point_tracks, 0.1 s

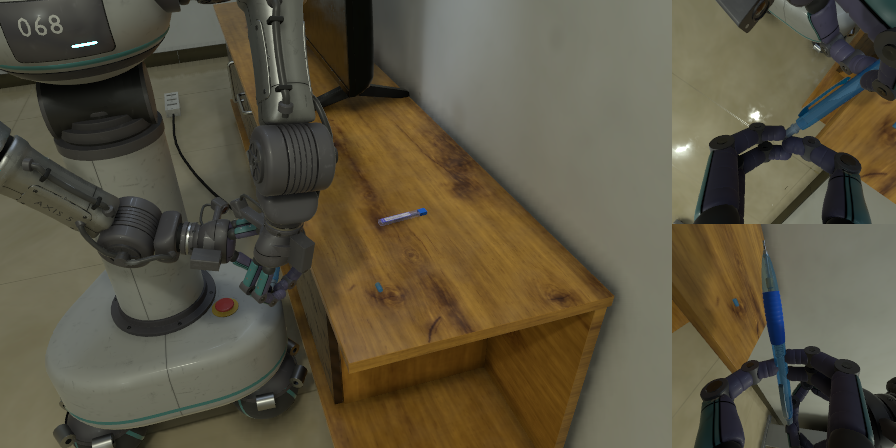R -60 28 633, 99 11 10, 15 -77 -62, 3, tips 0 -9 84, 8 5 85, -8 5 85. L -65 77 581, -15 78 61, 70 -35 62, 0, tips 0 4 83, 8 -4 84, -8 1 82. Camera 493, -6 -82 -58
0: (176.9, 236.3, 0.620)
1: (281.8, 254.6, 0.640)
2: (283.6, 239.9, 0.626)
3: (0.000, -0.009, 0.084)
4: (0.008, 0.005, 0.085)
5: (-0.008, 0.005, 0.085)
10: (284.8, 205.4, 0.508)
11: (281.0, 291.8, 0.587)
12: (266.4, 299.9, 0.575)
13: (0.000, 0.004, 0.083)
14: (0.008, -0.004, 0.084)
15: (-0.008, 0.001, 0.082)

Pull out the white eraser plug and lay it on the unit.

0: (176.9, 236.4, 0.621)
1: (281.9, 253.7, 0.639)
2: (283.5, 240.8, 0.627)
3: (0.000, 0.010, 0.069)
4: (0.008, -0.013, 0.067)
5: (-0.008, -0.013, 0.068)
10: (284.7, 205.2, 0.508)
11: (281.0, 291.7, 0.587)
12: (266.2, 299.9, 0.574)
13: (0.000, -0.005, 0.075)
14: (0.008, 0.009, 0.076)
15: (-0.008, 0.007, 0.078)
